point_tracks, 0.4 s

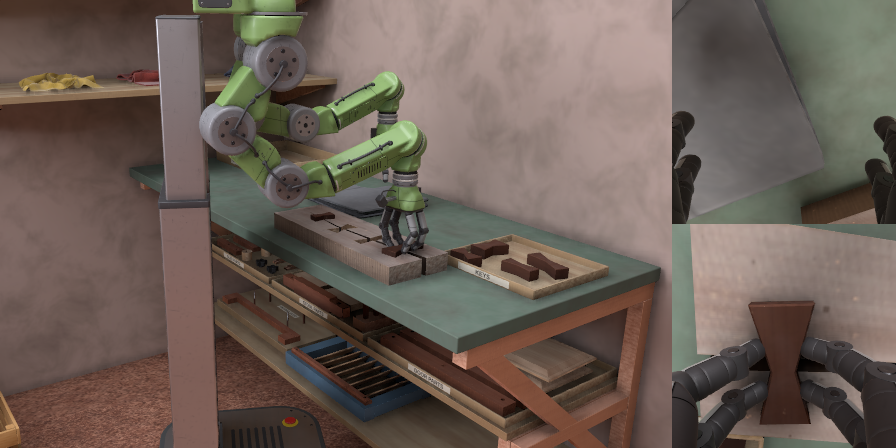R 160 50 1705, -1 96 29, -69 -22 69, 23, tips 18 -20 146, 18 19 146, -18 19 146, -18 -20 146. L 149 -155 2140, -1 96 29, 17 29 -94, 126, tips 18 74 147, 18 -74 147, -18 -74 147, -18 74 147. Base. Camera 1425, 1 -96 -29
0: (403.6, 195.3, 1.670)
1: (408.7, 245.9, 1.690)
2: (395.0, 241.7, 1.720)
3: (0.018, -0.020, 0.146)
4: (0.018, 0.019, 0.146)
5: (-0.018, 0.019, 0.146)
6: (-0.018, -0.020, 0.146)
10: (386.1, 131.7, 2.105)
11: (390.6, 176.9, 2.071)
12: (379.1, 166.1, 2.209)
13: (0.018, 0.074, 0.147)
14: (0.018, -0.074, 0.147)
15: (-0.018, -0.074, 0.147)
16: (-0.018, 0.074, 0.147)
base: (0.000, 0.000, 0.000)

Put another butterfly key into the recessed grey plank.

0: (403.9, 193.6, 1.668)
1: (409.2, 244.4, 1.687)
2: (394.8, 239.9, 1.719)
3: (0.018, -0.021, 0.146)
4: (0.018, 0.021, 0.146)
5: (-0.018, 0.021, 0.146)
6: (-0.018, -0.022, 0.146)
10: (386.2, 131.8, 2.105)
11: (390.8, 177.0, 2.071)
12: (379.2, 166.2, 2.209)
